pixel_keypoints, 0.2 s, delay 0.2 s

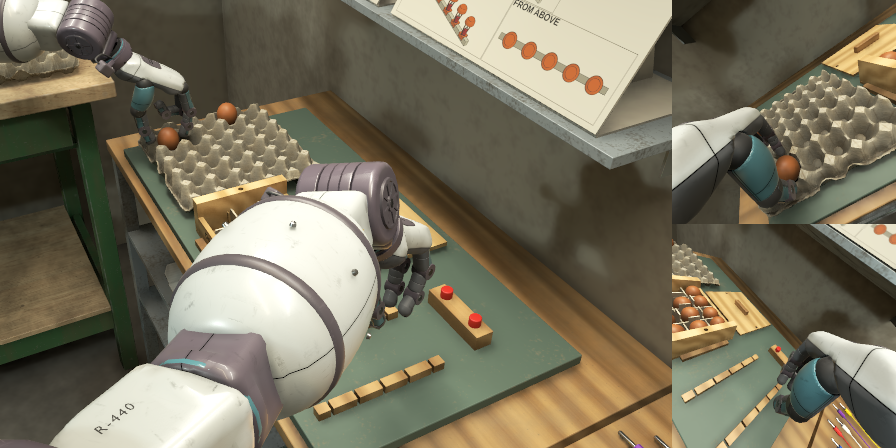R 64 102 937, -2 81 58, 62 -44 64, 19, tips 21 38 153, 30 78 155, 6 77 155. L -332 -181 1473, -3 81 58, -87 26 -41, 28, tips 21 -25 153, 22 -91 155, 9 -54 93. Base. Camera 801, 2 -81 -58

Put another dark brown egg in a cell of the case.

R555504499539633498559606501i500500500 L325276499320364500341357499t500495500i500505500m500500500 B500500500
